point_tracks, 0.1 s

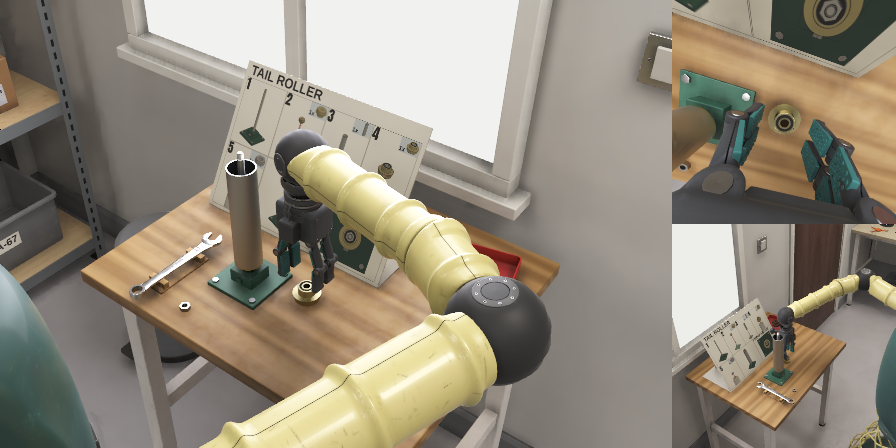R -52 79 1345, 0 79 61, 81 36 -47, 61. Camera 962, 1 -78 -62
0: (303.3, 213.4, 1.271)
1: (286.7, 259.8, 1.364)
2: (323.5, 278.1, 1.326)

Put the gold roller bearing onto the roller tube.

0: (303.5, 223.9, 1.285)
1: (289.9, 270.6, 1.374)
2: (320.9, 286.2, 1.342)
